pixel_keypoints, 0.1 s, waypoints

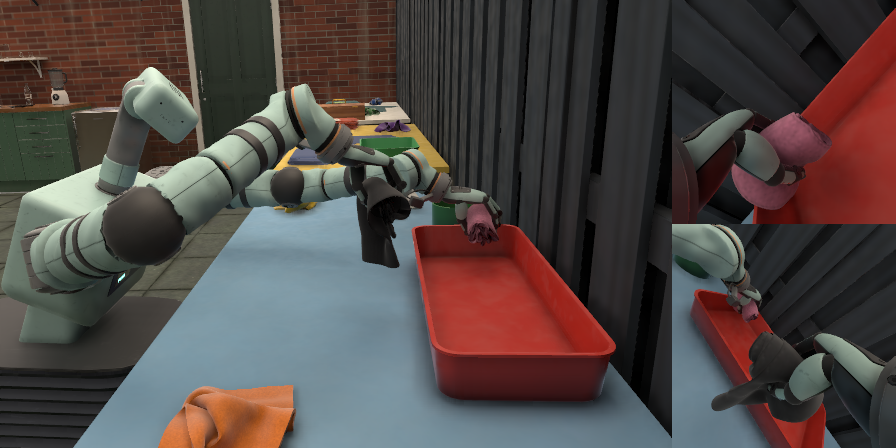R 73 -33 875, 24 92 32, 94 -30 14, 16, tips 13 26 103, 18 54 105, 3 55 105. L 306 15 1099, 42 89 18, -89 36 30, 29, tips 12 -13 104, 18 -55 105, 4 -55 105. Base. Camera 425, -4 -96 -29

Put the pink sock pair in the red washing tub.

R527362501537472501550466499t501505499i500497499m500498499 L625434501638519500658508502t501498500i500502499m500500499 B501500500
